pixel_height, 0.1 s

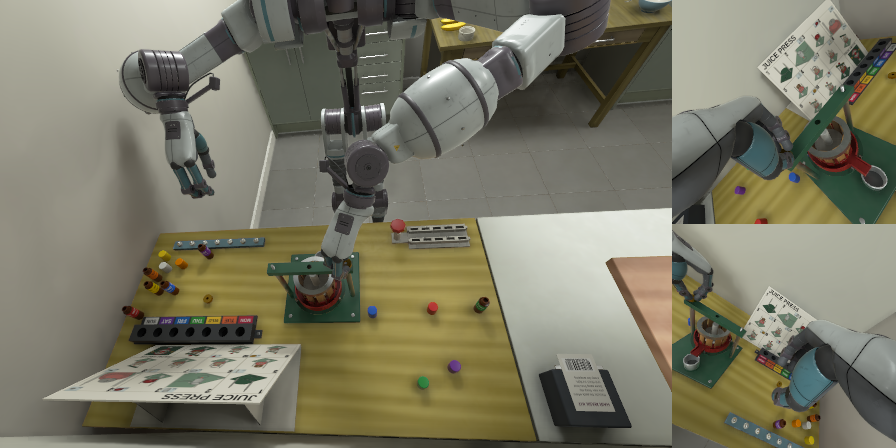R -394 531 516, 0 100 -3, -2 -3 -100, 41, tips 21 27 153, 34 89 154, 9 88 155. L -64 657 337, 0 100 0, 42 0 91, 6, tips 25 -47 151, 33 -69 152, 8 -77 154. Base. Camera 899, -10 82 56, 99 13 0

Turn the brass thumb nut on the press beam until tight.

R206181367500500500499t500500500i500500500m500500500 L344261237500531501494t499485494i499503499m500509496 B500500500
